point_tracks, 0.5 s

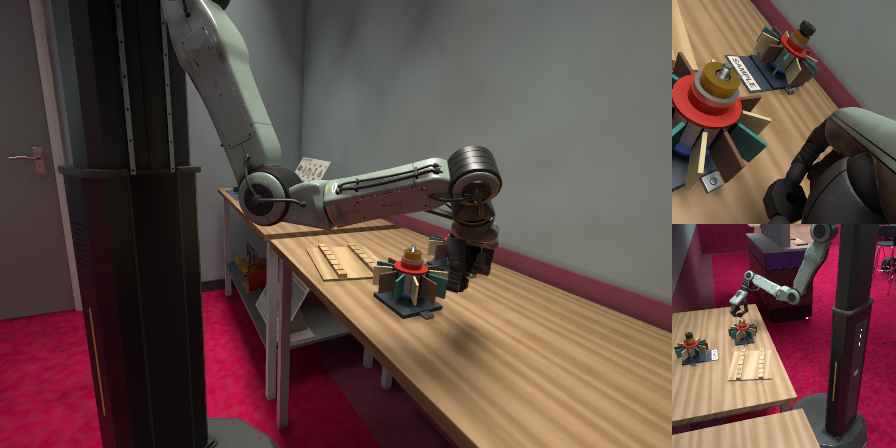R 247 126 648, -5 97 24, 57 -17 81, 20, tips 22 29 128, 23 83 131, 8 53 76, -13 51 68. Base. Camera 372, 6 -97 -24
0: (466.5, 228.0, 0.619)
1: (455.2, 288.8, 0.632)
2: (460.3, 282.4, 0.664)
3: (0.022, 0.029, 0.128)
4: (0.023, 0.083, 0.131)
5: (0.008, 0.053, 0.076)
6: (-0.013, 0.051, 0.068)
base: (0.000, 0.000, 0.000)

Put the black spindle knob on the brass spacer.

0: (432.9, 193.5, 0.695)
1: (425.6, 247.8, 0.713)
2: (426.3, 244.8, 0.736)
3: (0.022, 0.035, 0.126)
4: (0.024, 0.075, 0.128)
